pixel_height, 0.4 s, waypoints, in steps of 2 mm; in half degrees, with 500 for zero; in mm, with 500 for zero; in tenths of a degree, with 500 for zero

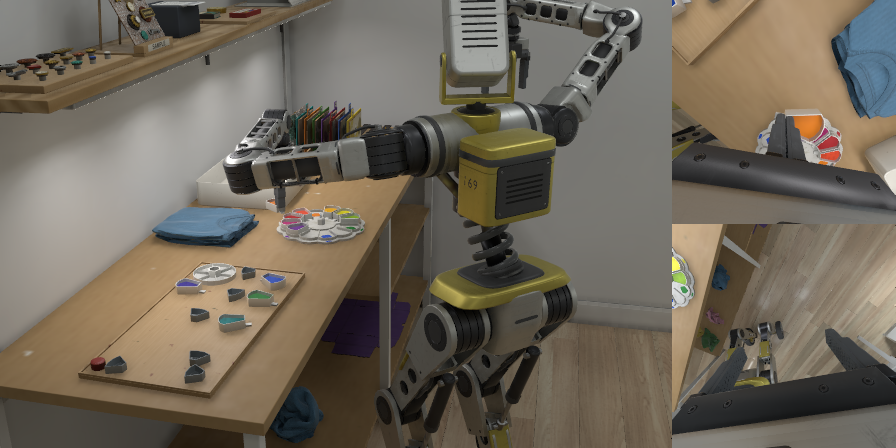R 424 434 2085, 0 100 0, 88 0 47, 110. L -156 684 1931, 0 100 0, -44 0 90, 0. Base. Camera 1588, -1 36 93, 100 2 0

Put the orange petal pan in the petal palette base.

R503086577500500500500 L305186451500520500499 B500500500
